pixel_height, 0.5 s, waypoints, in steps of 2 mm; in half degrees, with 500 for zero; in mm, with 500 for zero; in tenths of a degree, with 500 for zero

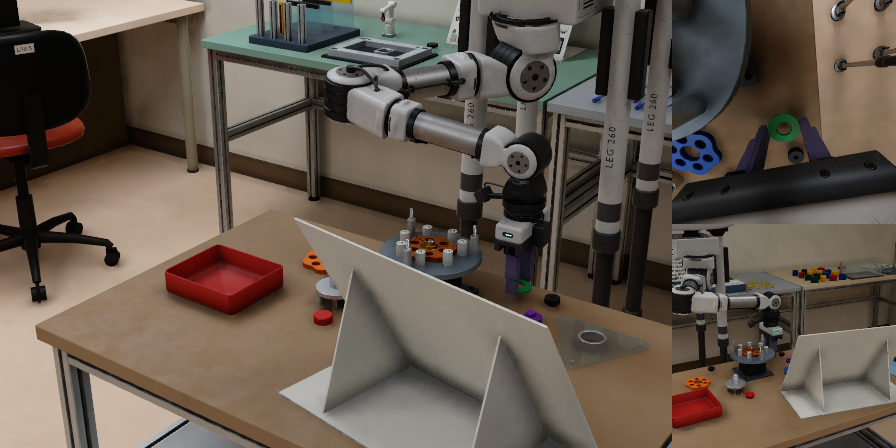R 298 778 1525, 0 100 1, 56 0 83, 43. Base. Camera 1591, -1 40 92, 100 1 0

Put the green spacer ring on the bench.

R518290396500500500514 B500500500
